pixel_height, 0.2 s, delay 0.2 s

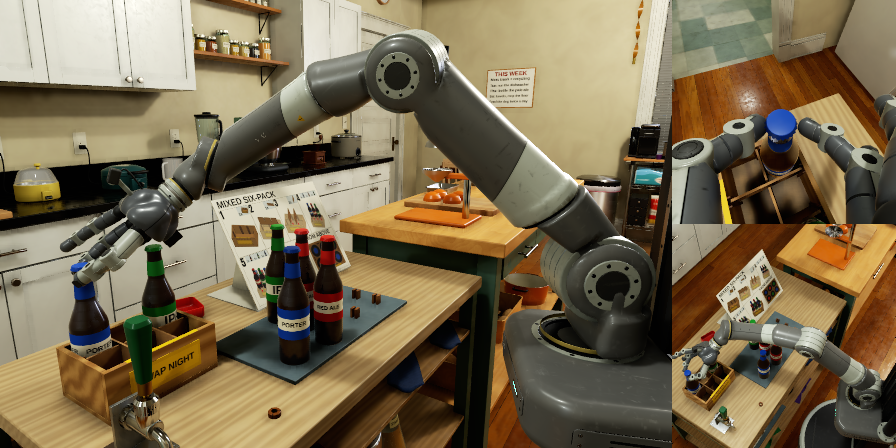R -419 249 737, -70 59 -41, -50 0 86, 31, tips 0 -29 175, 30 97 175, 0 25 178, -30 97 175. Base. Camera 475, 0 23 97, 100 1 0

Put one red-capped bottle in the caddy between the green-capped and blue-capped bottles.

R086265231500500500510t500496500i500527483m500506500r500526484 B500500500
